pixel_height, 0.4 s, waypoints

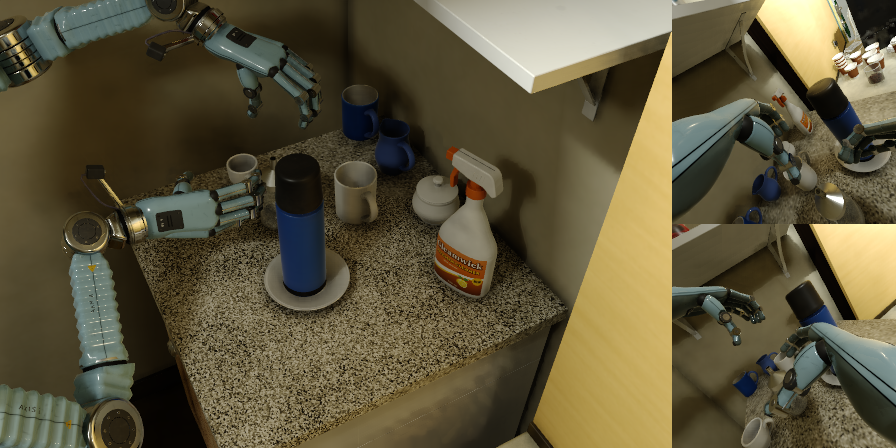R -202 785 901, 14 26 95, 99 -6 -13, 102, tips 17 29 126, 25 149 127, 7 148 128, -12 149 122, -28 152 106. L -104 693 957, 10 99 -4, -92 11 38, 81, tips 16 -41 127, 25 -138 127, 7 -138 128, -12 -138 123, -28 -141 107. Camera 956, -1 70 71, 100 1 0

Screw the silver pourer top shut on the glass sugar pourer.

done
